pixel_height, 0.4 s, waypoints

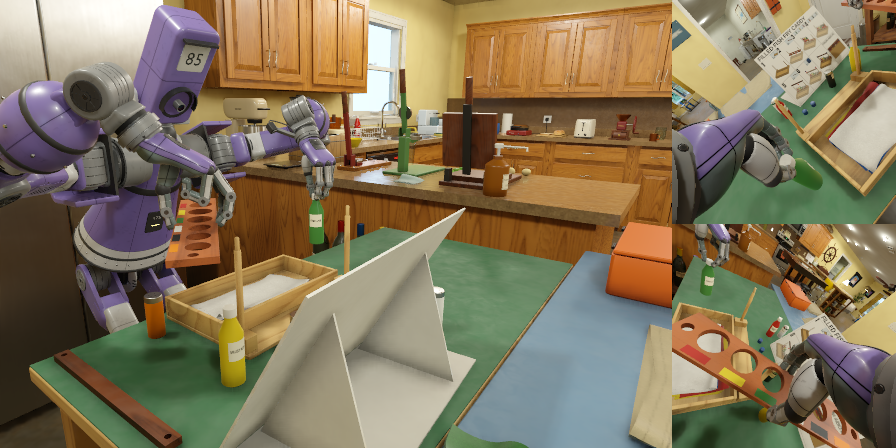R -219 174 675, 3 100 0, 97 -3 26, 58, tips 15 10 125, 23 83 125, 6 84 125, -10 42 56. L -48 214 1094, 0 100 1, -60 -1 80, 12, tips 16 -33 125, 24 -61 125, 7 -60 125, -10 -43 56. Base. Camera 424, 0 26 97, 100 -1 0

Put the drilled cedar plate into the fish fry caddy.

R223210255500528500485t502534493i499485498m499484497r500500500 L315192210500500500488t502477492i498513495m499509496r500500500
